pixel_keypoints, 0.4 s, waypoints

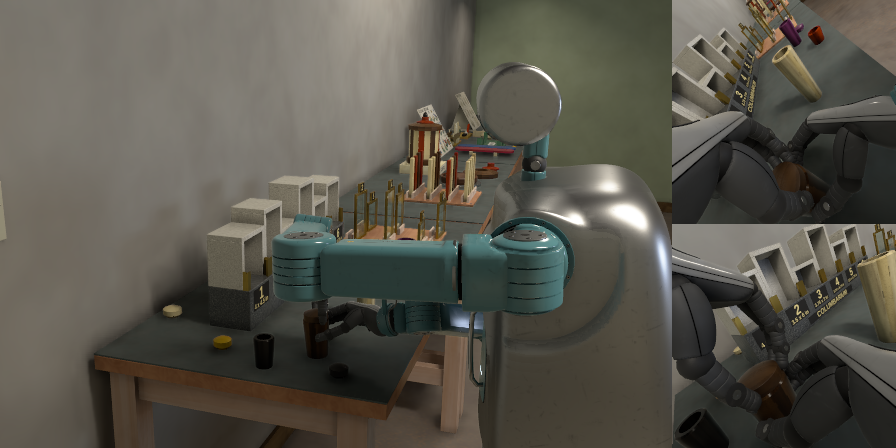R -34 218 1446, -91 41 -7, -17 -24 96, 43, tips 15 17 125, 21 75 126, 5 75 125. L -31 180 1436, 0 97 25, 2 25 -97, 39, tips 19 -20 124, 22 -71 125, 4 -76 125. Base. Camera 612, 1 -97 -25

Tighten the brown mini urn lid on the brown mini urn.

R536625492484666505482652496t498518496i500489498m500494499 L482548500486642497478624502t498507500i499492500m500494500 B500500500
